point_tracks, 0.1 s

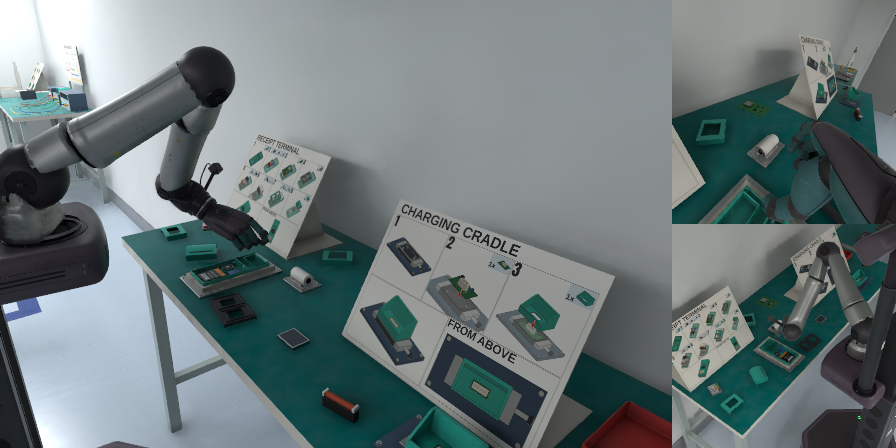R -195 50 1180, 40 70 59, 79 6 -61, 38, tips 15 6 122, 16 76 108, 7 43 74, -10 40 66, -22 39 60. Base. Camera 583, 0 -93 -37
0: (228.4, 208.2, 1.108)
1: (246.4, 242.6, 1.197)
2: (263.1, 244.8, 1.162)
3: (0.015, 0.006, 0.122)
4: (0.016, 0.076, 0.108)
5: (0.007, 0.043, 0.074)
6: (-0.010, 0.040, 0.066)
7: (-0.022, 0.039, 0.060)
base: (0.000, 0.000, 0.000)

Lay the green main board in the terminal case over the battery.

0: (259.1, 209.6, 1.109)
1: (279.3, 245.1, 1.189)
2: (295.5, 241.0, 1.167)
3: (0.015, 0.016, 0.106)
4: (0.017, 0.075, 0.107)
7: (-0.021, 0.040, 0.059)
